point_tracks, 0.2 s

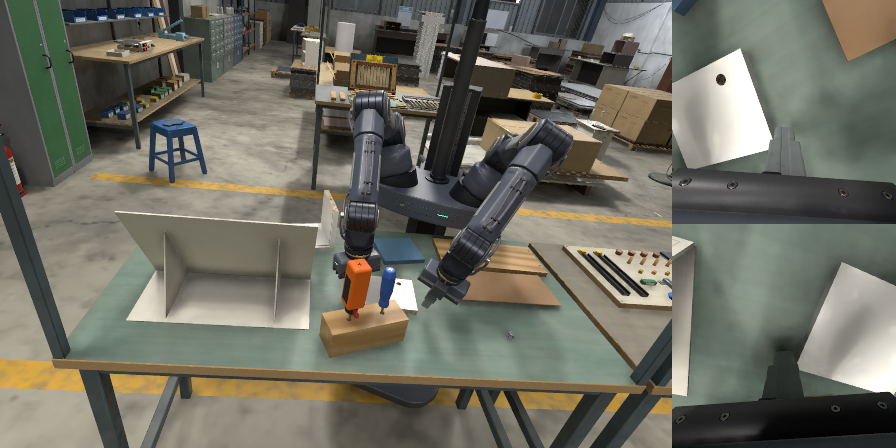R 47 178 1003, -5 87 49, 92 -14 36, 0. L 237 203 1004, -26 67 69, 82 53 -21, 0. Base. Camera 682, 11 -86 -49
0: (356.7, 253.3, 0.944)
1: (349.4, 292.4, 0.999)
2: (356.4, 290.8, 1.006)
10: (447.4, 274.5, 0.921)
11: (429.6, 303.5, 1.002)
12: (422.9, 299.0, 1.006)
base: (0.000, 0.000, 0.000)

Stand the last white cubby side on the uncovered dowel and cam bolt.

0: (356.0, 259.6, 0.953)
1: (348.8, 298.0, 1.009)
2: (355.7, 296.4, 1.016)
10: (445.4, 280.3, 0.929)
11: (427.9, 308.6, 1.010)
12: (421.2, 304.2, 1.015)
